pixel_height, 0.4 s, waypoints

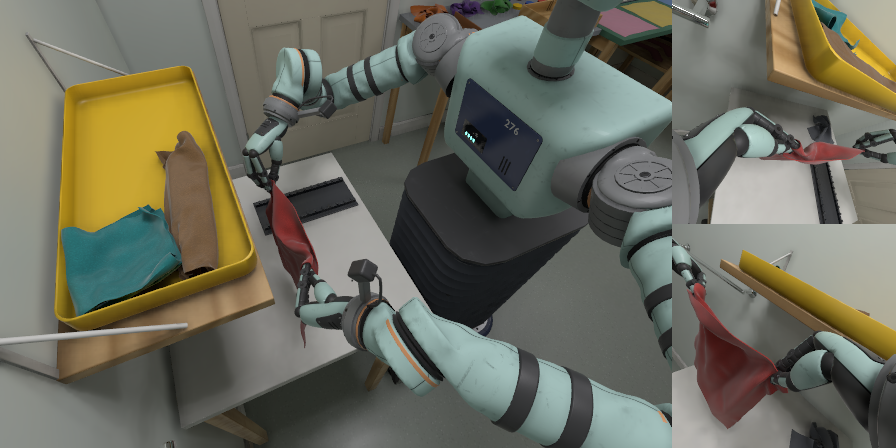R -109 449 416, 6 90 -42, -75 -24 -62, 0, tips 13 34 105, 18 41 105, 4 39 106. L -23 434 235, -19 31 93, 76 -55 34, 0, tips 13 -44 103, 22 -39 105, 5 -43 107. Base. Camera 709, 2 80 59, 100 -3 0

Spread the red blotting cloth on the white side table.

R272191240495500509501t502520491i497487494m500493496 L313276256499500501500t502484492i494509496m499510495 B500500500
